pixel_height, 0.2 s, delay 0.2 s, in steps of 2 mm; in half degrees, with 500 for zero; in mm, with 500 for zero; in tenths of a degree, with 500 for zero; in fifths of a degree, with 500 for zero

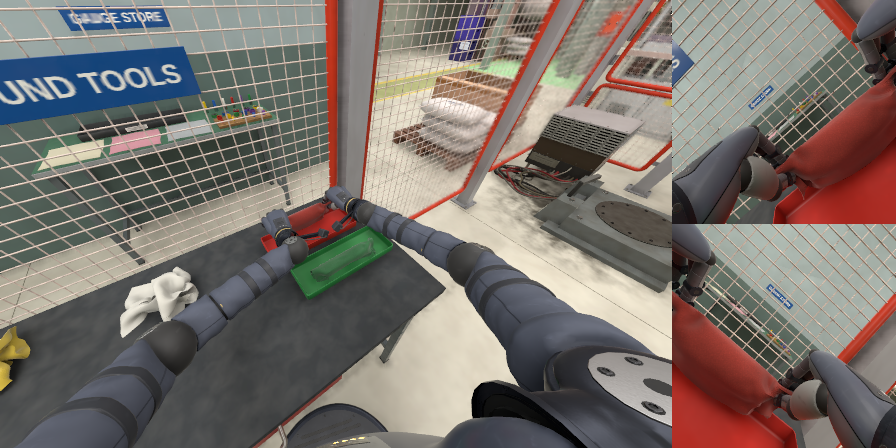R -35 554 658, -36 78 51, -52 -62 58, 0, tips 15 40 125, 23 53 126, 3 50 125, -12 47 122, -27 49 109. L -199 552 545, -35 78 51, 35 62 -71, 0, tips 16 -37 124, 22 -51 126, 6 -50 126, -13 -47 121, -28 -49 109. Base. Head -15 45. Camera 1478, 0 71 71, 100 0 0

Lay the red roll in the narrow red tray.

R327206459496500497500t505537481i496477489m502491495r500500500l500500500 L279227459495500497500t503465482i497523489m499512493r500500500l500500500 B500500500 E500500
